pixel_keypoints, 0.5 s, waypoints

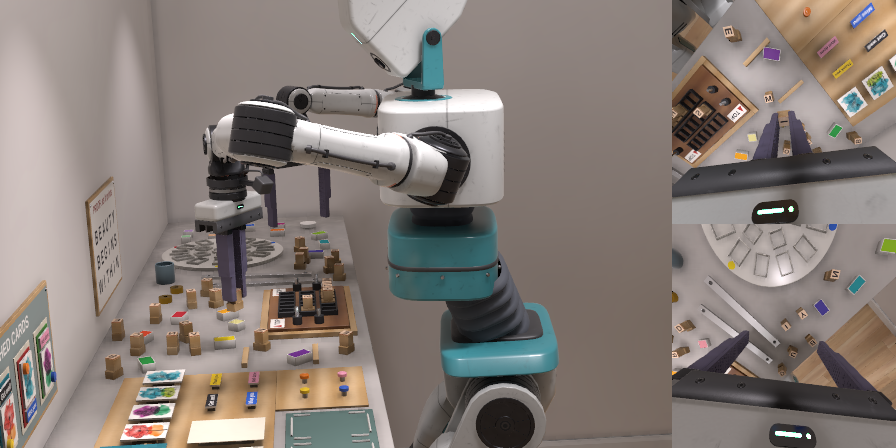R -82 -17 2253, 4 97 22, 81 -16 56, 128. L -175 117 1738, 4 98 22, -52 21 -83, 17. Base. Camera 1422, -4 -97 -22

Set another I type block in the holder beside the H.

R460408500 L453475559449573564465569553 B500500500
